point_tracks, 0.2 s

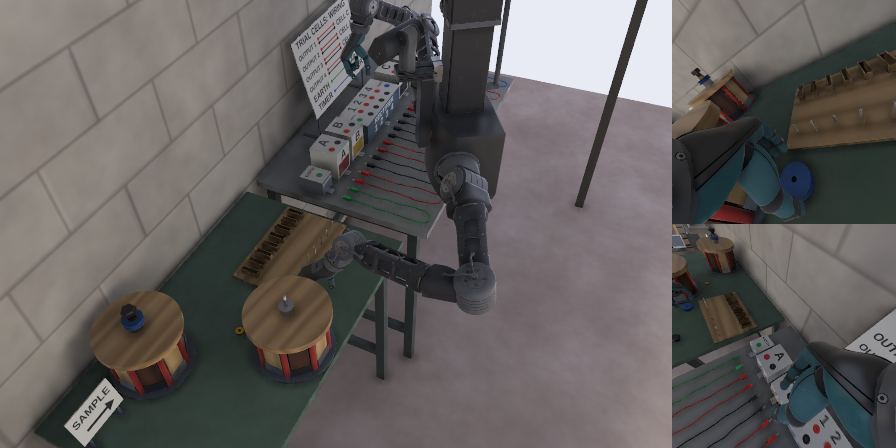R 86 -500 2034, 46 77 44, -89 41 21, 13, tips 15 27 125, 15 66 126, 6 43 74, -10 40 66. L -58 191 1769, 6 70 71, 100 -8 0, 70, tips 15 -4 125, 24 -90 125, 6 -90 125, -10 -41 66. Base. Camera 1434, -6 -70 -71
0: (344.6, 41.2, 1.982)
1: (365.2, 71.4, 2.030)
2: (356.4, 75.9, 2.037)
3: (0.015, 0.027, 0.125)
4: (0.015, 0.066, 0.126)
5: (0.006, 0.043, 0.074)
6: (-0.010, 0.040, 0.066)
10: (311.5, 261.8, 1.684)
11: (330.4, 287.6, 1.769)
12: (299.5, 289.9, 1.769)
13: (0.015, -0.004, 0.125)
14: (0.024, -0.090, 0.125)
15: (0.006, -0.090, 0.125)
16: (-0.010, -0.041, 0.066)
base: (0.000, 0.000, 0.000)

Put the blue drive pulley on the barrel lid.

0: (344.7, 41.2, 1.981)
1: (365.3, 71.4, 2.030)
2: (356.5, 75.9, 2.037)
4: (0.015, 0.066, 0.125)
5: (0.006, 0.043, 0.073)
6: (-0.010, 0.040, 0.065)
10: (311.6, 262.8, 1.687)
11: (330.6, 288.6, 1.772)
12: (299.8, 290.9, 1.772)
13: (0.015, -0.005, 0.125)
16: (-0.010, -0.040, 0.065)
